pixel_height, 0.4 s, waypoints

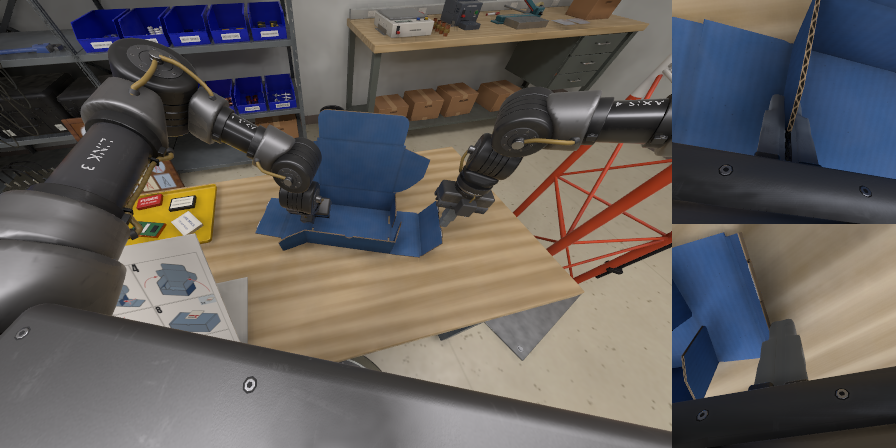R 289 477 362, -7 100 1, 98 7 -16, 0. L -64 536 440, 7 88 47, 99 0 -14, 2. Base. Head 10 54. Camera 559, 0 80 60, 100 0 0

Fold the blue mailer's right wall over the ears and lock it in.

R429217086500500501500 L315214016497501500498 B500500500
